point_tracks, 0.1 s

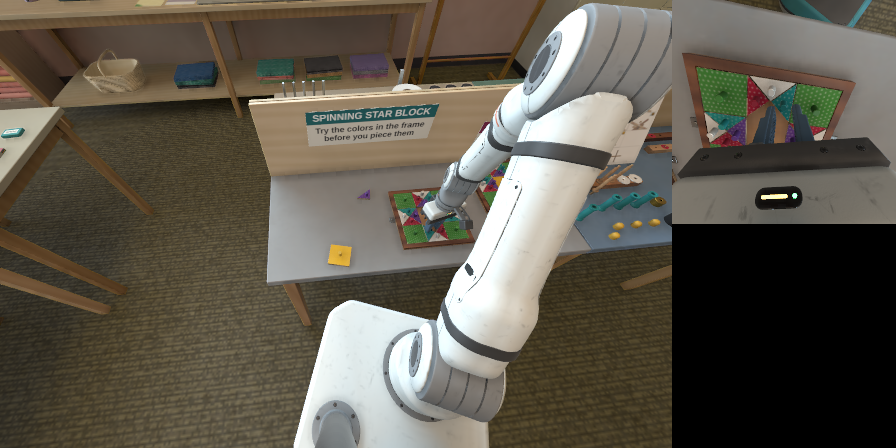R 306 8 809, 0 53 85, -94 29 -19, 22. Base. Camera 736, 0 -54 -84
0: (445.3, 202.9, 0.707)
1: (437.0, 223.5, 0.813)
2: (425.6, 227.4, 0.805)
base: (0.000, 0.000, 0.000)

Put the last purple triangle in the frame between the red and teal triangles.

0: (436.6, 191.0, 0.698)
1: (429.2, 213.2, 0.804)
2: (417.8, 217.5, 0.795)
base: (0.000, 0.000, 0.001)
